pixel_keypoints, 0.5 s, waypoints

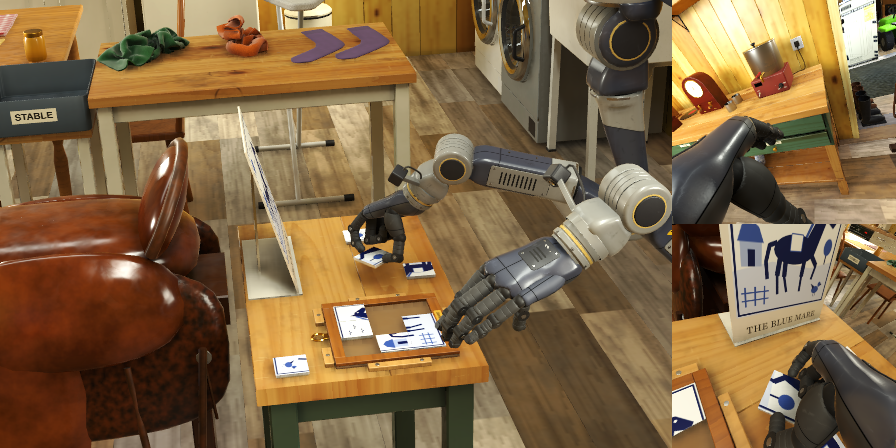R 64 62 1957, -20 97 17, -71 -26 66, 30, tips 16 17 107, 16 78 107, 6 45 63, -10 43 56, -22 41 51. L 181 123 1377, -34 79 51, 84 2 53, 96, tips 15 12 123, 21 -106 124, 4 -106 125, -13 -107 122, -28 -104 102. Base. Camera 931, -4 -91 -42

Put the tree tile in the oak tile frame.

R536459493546563494526562481t500506498i501493498m500499501r500500500l500500500 L686534500681645500608649500 B500500500
